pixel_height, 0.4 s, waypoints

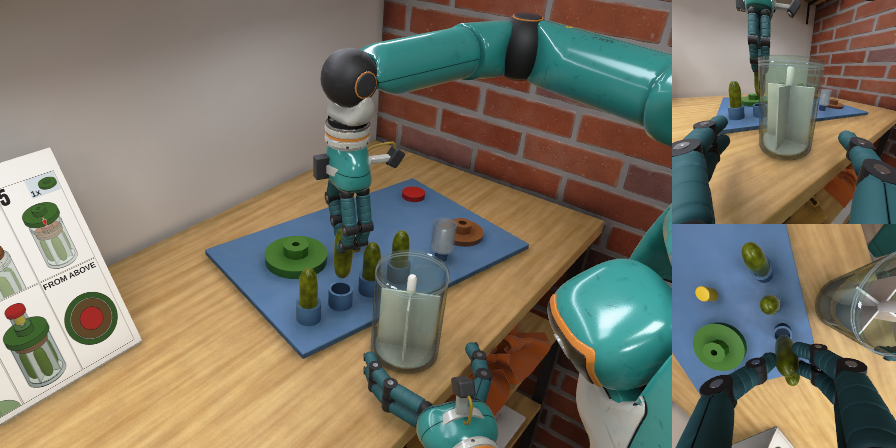R 21 467 726, 0 100 1, 38 1 -93, 16, tips 0 -16 146, 12 17 147, -12 18 146. L 123 547 555, -22 2 98, 98 -1 22, 122, tips 0 70 145, 12 -69 147, -12 -69 147. Base. Camera 609, 1 53 85, 100 -2 0

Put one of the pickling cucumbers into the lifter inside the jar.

R359188234500488500486t500507498i500494498m500495498 L423360062500500500499i500500500m500500500 B500500500
